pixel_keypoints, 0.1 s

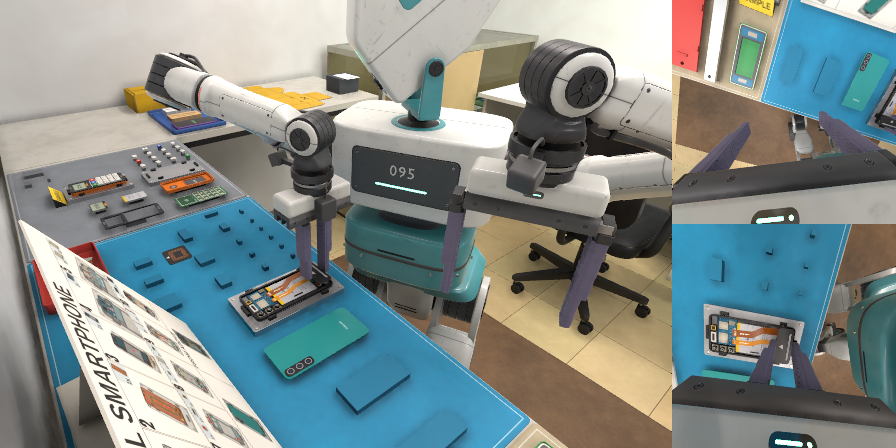R -39 81 781, 0 86 52, 77 -33 55, 28. L 207 89 516, -1 86 52, -90 -23 37, 128. Base. Camera 514, 0 -86 -52

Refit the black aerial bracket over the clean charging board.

R477485505464578500491559509 L689480500 B500500500
